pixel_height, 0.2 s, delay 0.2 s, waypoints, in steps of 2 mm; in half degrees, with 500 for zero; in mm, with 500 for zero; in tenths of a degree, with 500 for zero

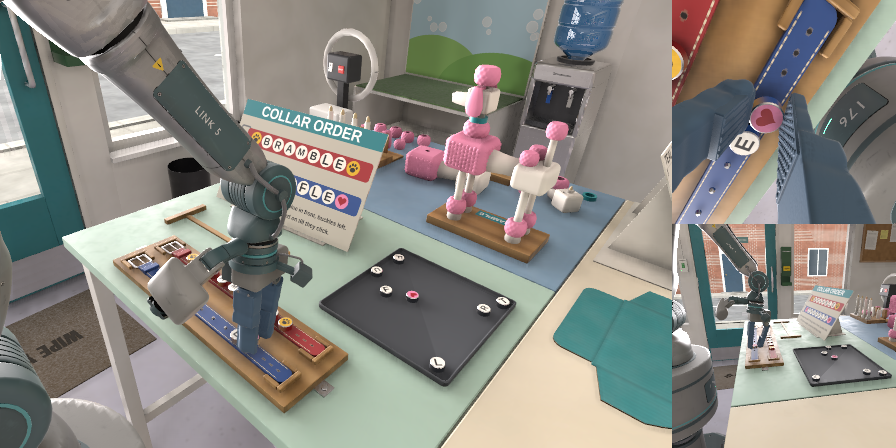R -110 503 506, -7 99 -15, -44 -17 -88, 22. Base. Camera 1370, 2 50 87, 100 -4 0

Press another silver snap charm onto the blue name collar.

R248341434500502500490 B500499500
